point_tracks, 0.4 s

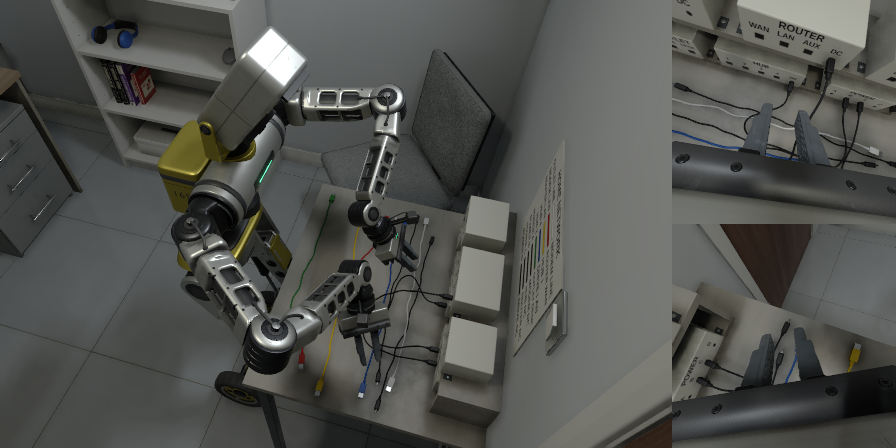R 79 309 1179, 18 96 23, -96 22 -18, 24. L 197 97 1315, 63 58 52, -21 77 -60, 27. Base. Camera 1285, 1 -61 -79
0: (360.5, 309.1, 1.151)
1: (378.1, 354.1, 1.183)
2: (360.2, 359.2, 1.175)
10: (384.6, 234.3, 1.252)
11: (410.3, 268.1, 1.301)
12: (412.4, 253.3, 1.329)
base: (0.000, 0.000, 0.000)

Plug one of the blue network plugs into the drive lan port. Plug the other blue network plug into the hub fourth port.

0: (368.9, 310.5, 1.167)
1: (377.3, 358.8, 1.193)
2: (358.6, 358.8, 1.192)
10: (384.9, 226.9, 1.278)
11: (412.4, 253.0, 1.341)
12: (409.2, 238.7, 1.370)
